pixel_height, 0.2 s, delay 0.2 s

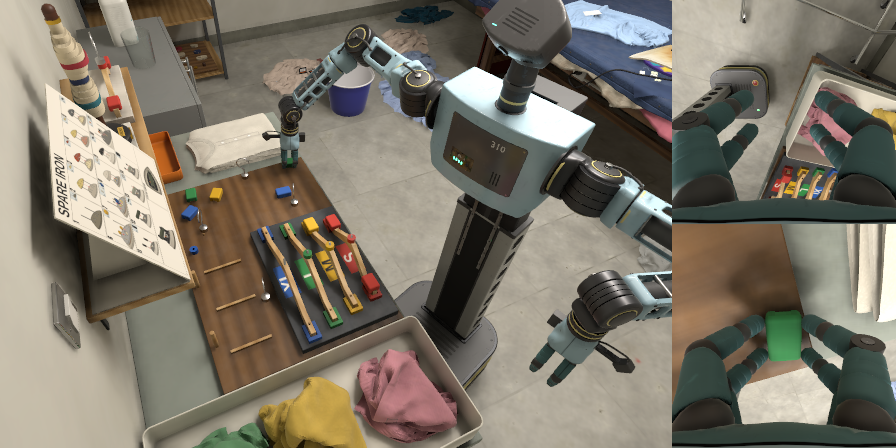R -152 1049 1237, -9 99 5, -14 -6 99, 33, tips 18 -25 131, 19 24 130, -19 25 130, -19 -24 130. L 427 799 368, 0 100 0, -74 0 -67, 54, tips 18 35 131, 19 -35 131, -19 -34 131, -19 35 131. Base. Camera 1091, 1 75 66, 100 -2 0

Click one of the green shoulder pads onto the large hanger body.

R288160036500500500508t500497501i500504501m500503501r500496501 L552360292500500500501i500499500m500500500r500500499 B500500500
